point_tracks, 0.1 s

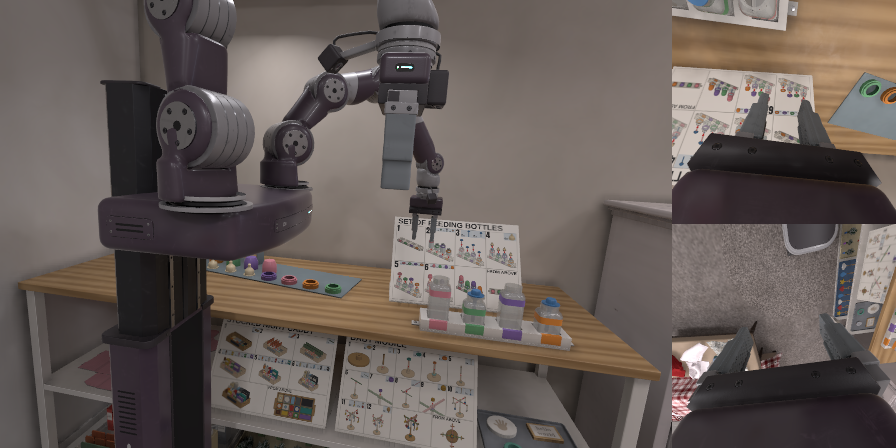R 70 -56 422, -5 98 17, 18 -16 97, 94. L 270 37 1127, -3 97 23, -96 -10 26, 42. Base. Camera 455, 5 -98 -17
0: (404.5, 65.6, 0.401)
1: (394.6, 177.0, 0.367)
2: (396.0, 173.6, 0.477)
10: (425.7, 196.7, 1.099)
11: (411.9, 233.9, 1.136)
12: (432.5, 236.0, 1.119)
base: (0.000, 0.000, 0.000)

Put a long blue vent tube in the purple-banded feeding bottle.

0: (404.5, 65.7, 0.401)
1: (394.7, 177.0, 0.367)
2: (396.1, 173.6, 0.477)
10: (410.8, 191.6, 1.140)
11: (397.6, 227.6, 1.176)
12: (417.3, 229.7, 1.160)
